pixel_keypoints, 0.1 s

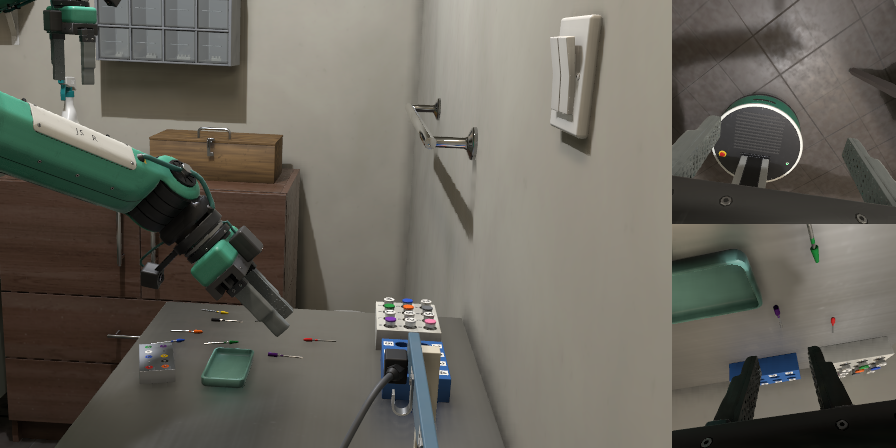R -70 115 957, 67 72 15, 4 -24 97, 43. L -478 -270 1403, -5 97 23, 68 20 -71, 110. Camera 392, 4 -97 -23

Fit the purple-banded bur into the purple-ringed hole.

R376552505440667508446642499 L236176500254281500223274500
